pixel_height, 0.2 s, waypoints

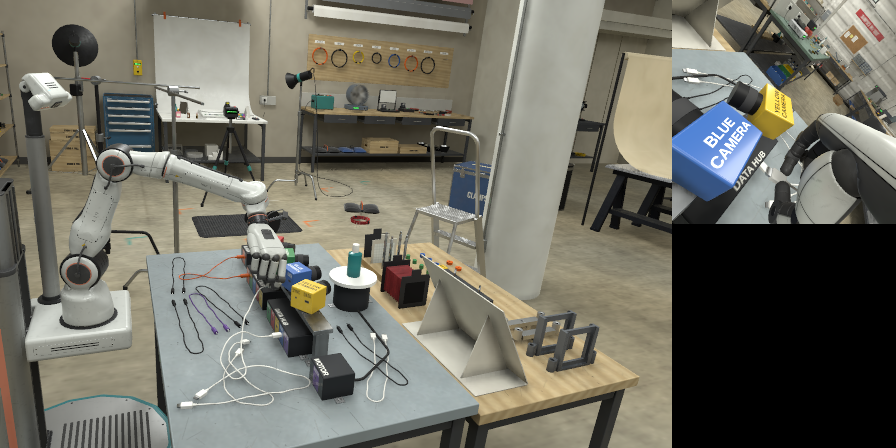R -157 681 1407, -8 99 -13, 55 -6 -83, 2, tips 24 50 154, 27 81 157, 9 64 90, -15 61 80, -31 59 73. Base. Camera 836, 2 31 95, 100 -8 0

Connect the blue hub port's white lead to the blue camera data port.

R274285155500500500499t504526486i504475485m500500500r500500499l500500500 B500500500
